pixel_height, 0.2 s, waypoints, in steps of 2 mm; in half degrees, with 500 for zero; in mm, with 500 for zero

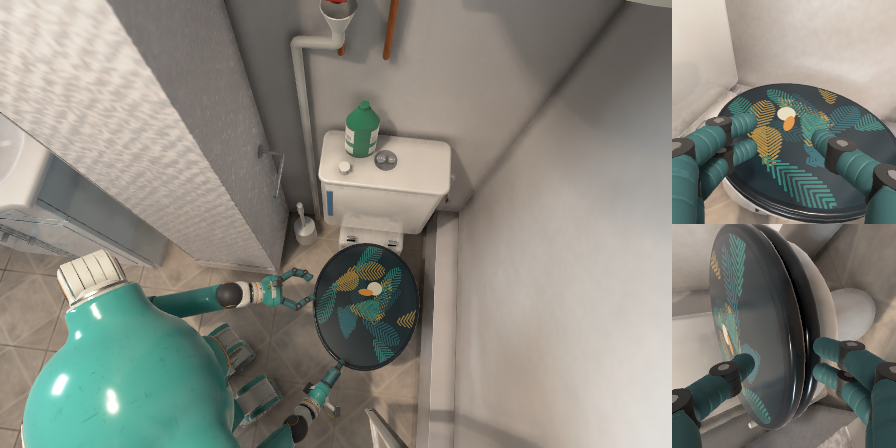R 2 1372 -8, 50 55 66, -33 83 -44, 46, tips 0 -32 146, 12 31 147, -12 31 146. L -85 1215 222, 90 40 16, 18 -1 -98, 43, tips 0 31 146, 12 -29 147, -12 -29 147. Camera 1823, 0 94 33, 100 0 0

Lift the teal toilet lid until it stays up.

R339365225500500500499t500500500i500500500m500499500 L301309261502513496499t500500500i500500500m500500500
